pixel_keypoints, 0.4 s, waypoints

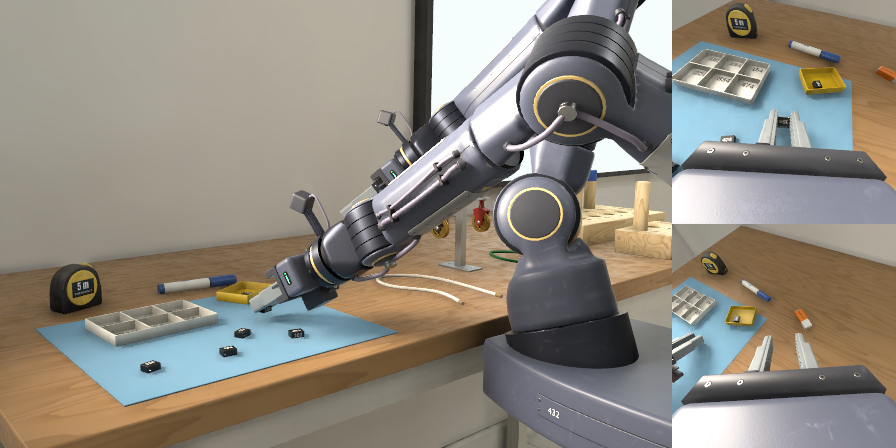R 27 -23 1143, -75 59 28, 25 -14 96, 32. L -101 110 952, -68 45 58, 59 -12 80, 17. Camera 280, 0 -99 -15

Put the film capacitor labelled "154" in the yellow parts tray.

R569414501 L464514569422562565407567573
